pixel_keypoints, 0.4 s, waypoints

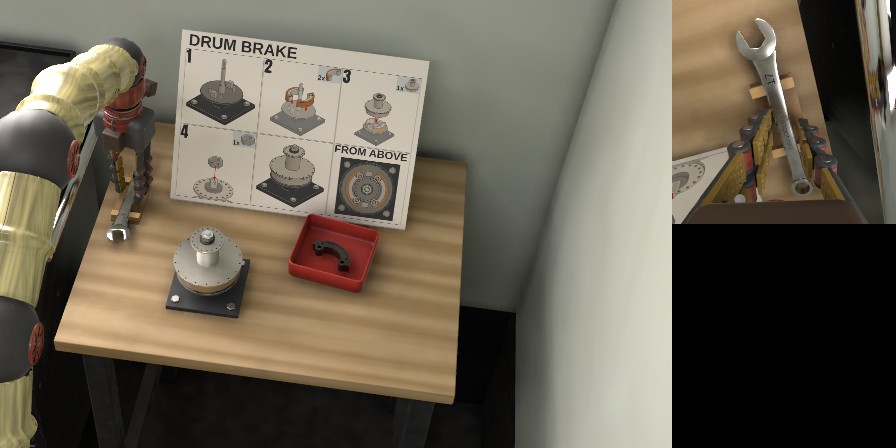R -359 -68 1905, -7 66 75, -93 -31 18, 28. Base. Camera 1447, 7 -66 -75

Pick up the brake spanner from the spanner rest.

R290373503307452503283440503 B501500500
